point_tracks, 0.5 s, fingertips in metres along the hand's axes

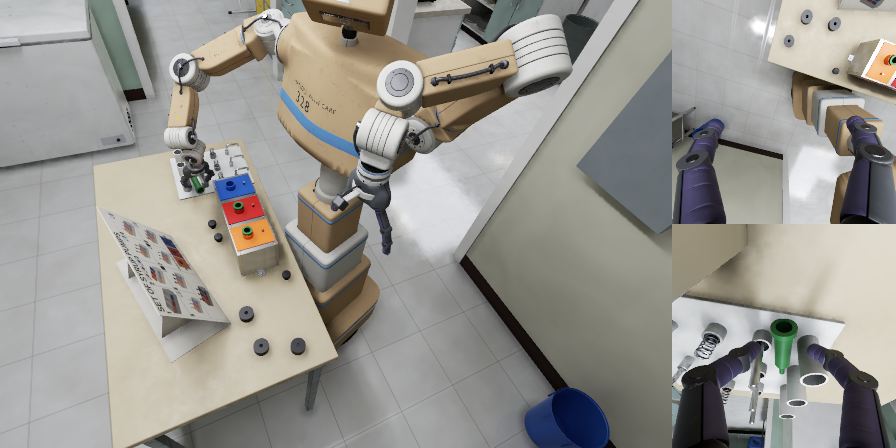R -536 -160 1387, -28 34 90, -84 37 -40, 48, tips 0 -33 146, 0 32 147. L 50 5 745, -10 62 78, -70 -60 39, 126, tips 0 75 146, 0 -74 147. Base. Camera 1093, 10 -62 -78
0: (195.0, 167.1, 1.279)
1: (205.8, 179.1, 1.401)
2: (188.3, 184.7, 1.373)
3 thumb: (0.000, -0.033, 0.146)
4 index: (0.000, 0.032, 0.147)
10: (369.1, 185.1, 0.651)
11: (334.7, 205.2, 0.773)
12: (385.5, 247.5, 0.716)
13 thumb: (0.000, 0.075, 0.146)
14 index: (0.000, -0.074, 0.147)
base: (0.000, 0.000, 0.000)

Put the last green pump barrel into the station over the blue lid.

0: (196.9, 172.7, 1.301)
1: (206.6, 184.3, 1.421)
2: (191.0, 189.4, 1.396)
3 thumb: (0.000, -0.028, 0.146)
4 index: (0.000, 0.026, 0.146)
10: (369.0, 185.1, 0.651)
11: (334.6, 205.3, 0.773)
12: (385.4, 247.5, 0.716)
